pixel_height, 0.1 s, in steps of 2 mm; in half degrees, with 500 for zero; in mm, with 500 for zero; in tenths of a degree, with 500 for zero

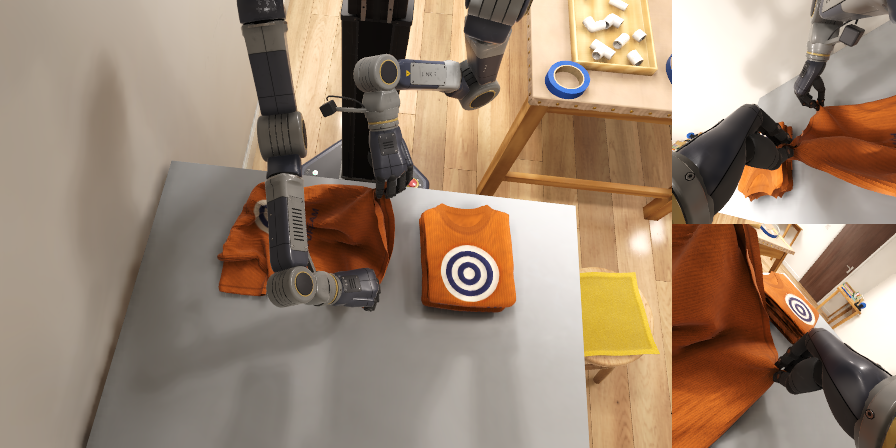R 41 1042 281, 12 99 3, 97 -12 22, 0, tips 16 36 125, 22 51 126, 3 50 126, -13 48 122, -28 49 109. L 84 925 461, 4 97 -23, -19 23 95, 0, tips 14 -38 124, 21 -50 126, 5 -48 125, -13 -47 121, -28 -49 109. Base. Camera 1890, -1 92 39, 100 1 0

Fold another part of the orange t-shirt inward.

R357290434501504495501t506548472i495473486m503487492r500499500l500500500 L381189486497501499500t507456473i496526486m500512493r500500500l500500500 B500500500
